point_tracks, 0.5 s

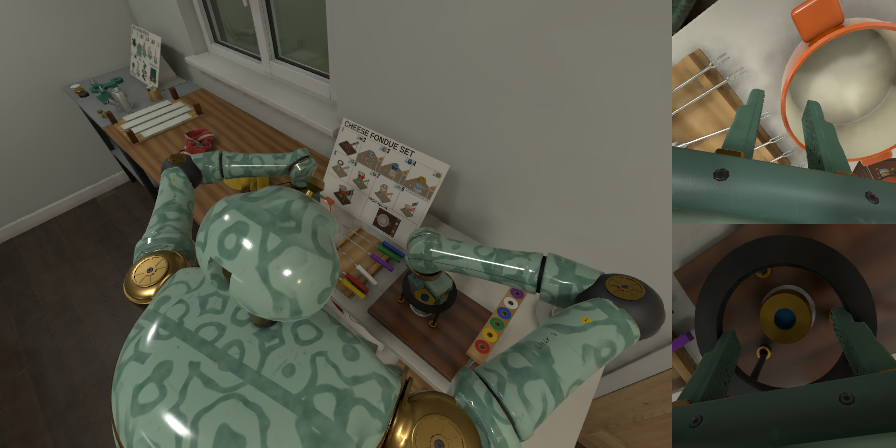R 237 164 784, 26 54 80, 49 64 -59, 78. L -88 -17 970, 4 67 74, -3 -74 67, 34. Base. Camera 824, -4 -66 -75
0: (426.6, 267.5, 0.687)
1: (415.3, 273.1, 0.813)
2: (440.9, 302.4, 0.755)
10: (302.9, 189.2, 0.882)
11: (307.4, 211.7, 0.988)
12: (307.0, 224.0, 0.952)
base: (0.000, 0.000, 0.000)

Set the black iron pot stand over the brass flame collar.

0: (425.2, 270.3, 0.695)
1: (414.1, 274.4, 0.822)
2: (440.2, 304.7, 0.762)
10: (302.8, 189.2, 0.881)
11: (307.3, 211.8, 0.988)
12: (306.9, 224.0, 0.952)
